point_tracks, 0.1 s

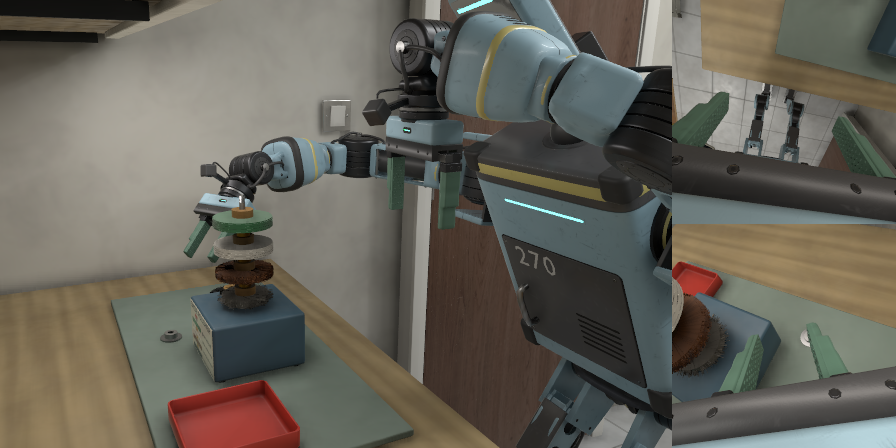R -251 53 1119, -38 79 -48, -88 -14 46, 47. L 113 -20 801, -1 97 25, -44 -23 87, 110. Base. Camera 507, 1 -97 -25
0: (230.7, 202.1, 1.177)
1: (215.2, 254.3, 1.104)
2: (187.5, 248.6, 1.135)
10: (422.4, 118.1, 0.771)
11: (393.4, 199.1, 0.857)
12: (447.9, 219.2, 0.744)
base: (0.000, 0.000, 0.000)

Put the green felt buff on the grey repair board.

0: (247.2, 181.3, 1.168)
1: (230.3, 232.4, 1.095)
2: (203.2, 227.1, 1.129)
10: (422.4, 117.8, 0.771)
11: (393.3, 198.9, 0.857)
12: (447.7, 218.9, 0.744)
